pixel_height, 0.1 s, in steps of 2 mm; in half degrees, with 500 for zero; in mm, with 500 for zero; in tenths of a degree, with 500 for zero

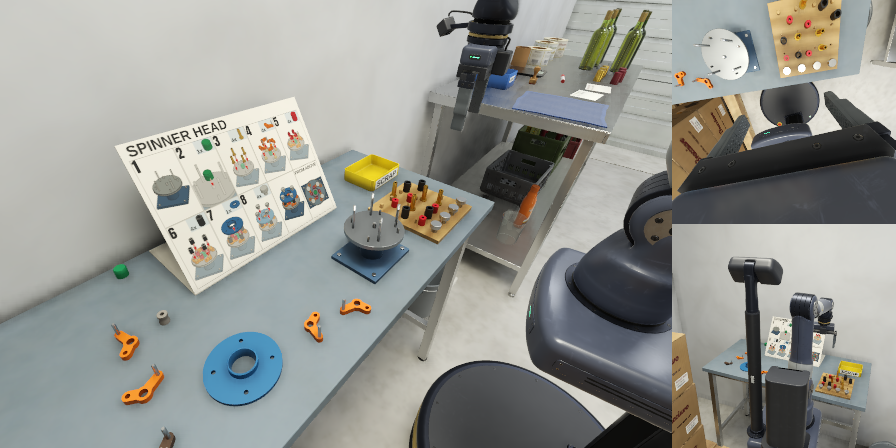R 257 207 641, 0 100 0, 54 0 84, 110. Base. Camera 1314, 2 60 80, 100 -3 0

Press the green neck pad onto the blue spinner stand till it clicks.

R466113553 B536548482
